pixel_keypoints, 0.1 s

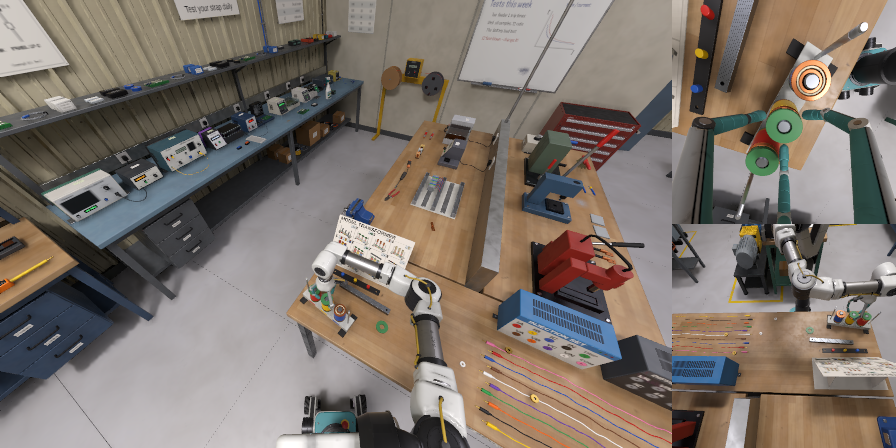R -43 351 1056, 0 68 73, -63 57 -53, 63, tips 0 -38 199, 33 19 200, -33 19 200. Base. Camera 1136, 0 -68 -73

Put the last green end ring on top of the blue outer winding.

R489590494497598498483620491t500496500i503502500m497502500 B500500500
